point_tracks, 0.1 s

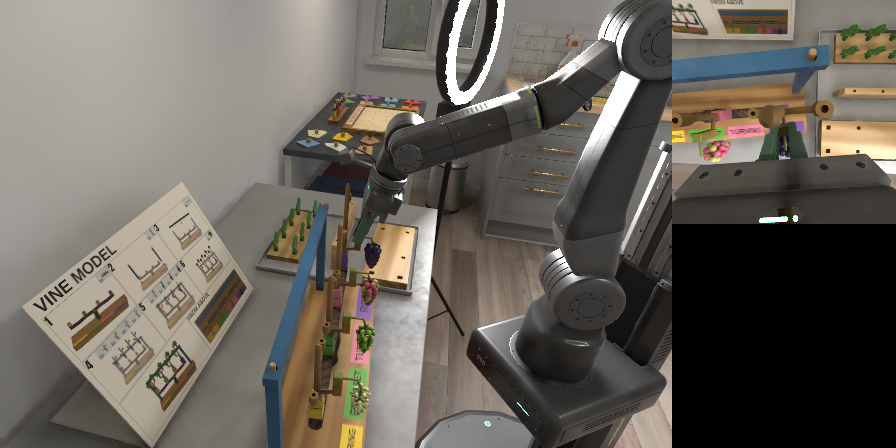R 47 22 907, -35 79 51, 12 -50 86, 12. Base. Camera 692, 4 -86 -51
0: (382.2, 185.0, 0.846)
1: (357.7, 238.1, 0.894)
2: (358.9, 229.9, 0.921)
base: (0.000, 0.000, 0.000)

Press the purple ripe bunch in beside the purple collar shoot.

0: (382.3, 186.0, 0.847)
1: (357.5, 241.9, 0.886)
2: (359.4, 228.5, 0.931)
